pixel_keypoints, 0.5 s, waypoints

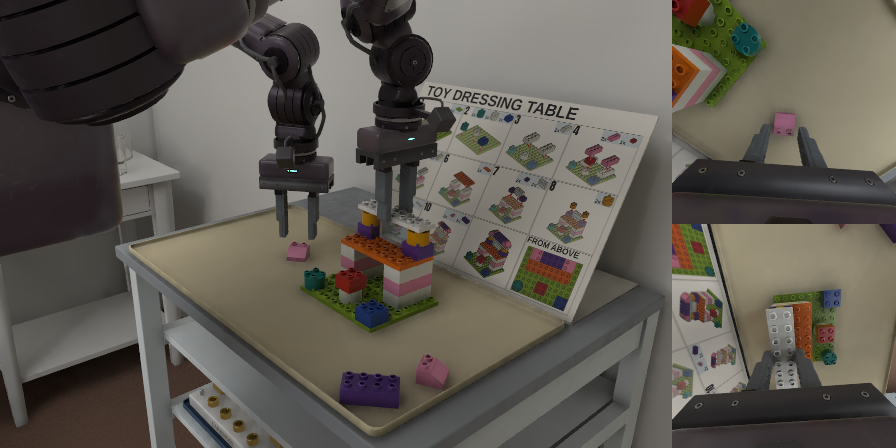R 84 -21 888, 0 93 36, -79 22 -57, 31. L -62 10 1016, 0 93 36, -98 -7 19, 37. Base. Camera 422, 0 -94 -35

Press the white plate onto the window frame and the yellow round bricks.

R561357502562478491552483511 L461402501446505501479509501 B500500500
